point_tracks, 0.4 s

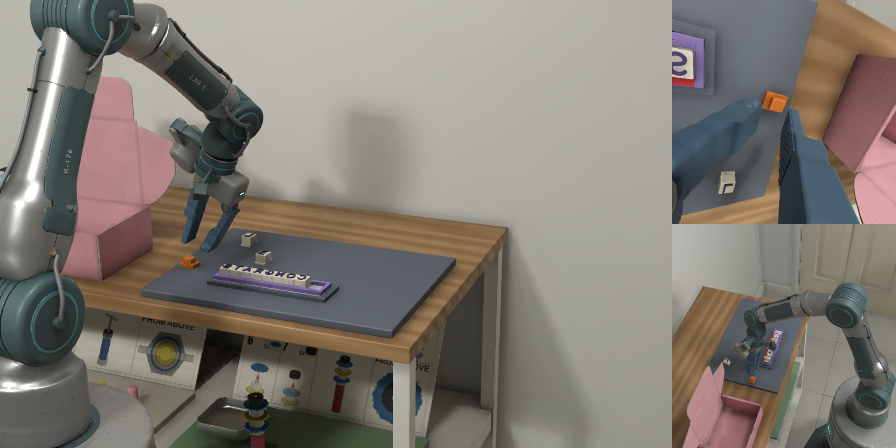R -249 21 1916, -33 81 49, -83 -50 26, 25. Base. Camera 739, -2 -94 -34
0: (210.7, 177.9, 1.857)
1: (201.8, 241.6, 1.910)
2: (181.4, 228.8, 1.921)
base: (0.000, 0.000, 0.000)

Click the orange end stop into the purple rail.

0: (207.9, 182.9, 1.862)
1: (198.1, 245.3, 1.917)
2: (178.8, 231.4, 1.930)
